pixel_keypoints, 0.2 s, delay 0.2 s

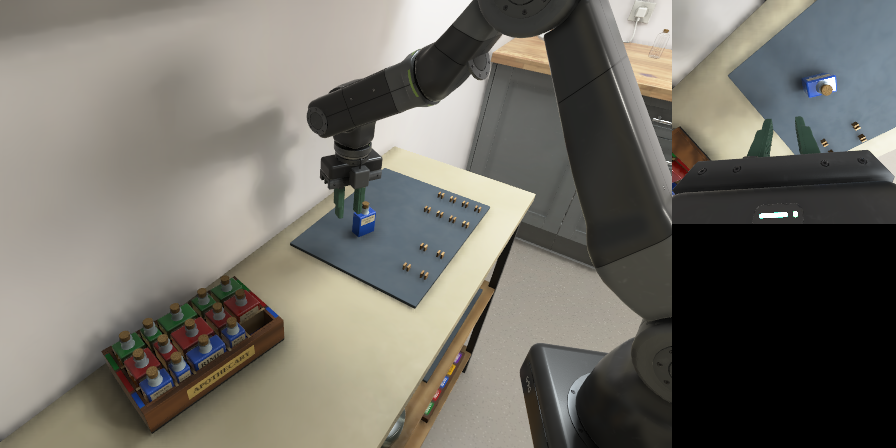R 26 -30 902, -4 80 61, 91 -23 36, 30. Base. Camera 638, 4 -79 -61

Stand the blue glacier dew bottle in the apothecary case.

R525388530510468526531459529 B500500500
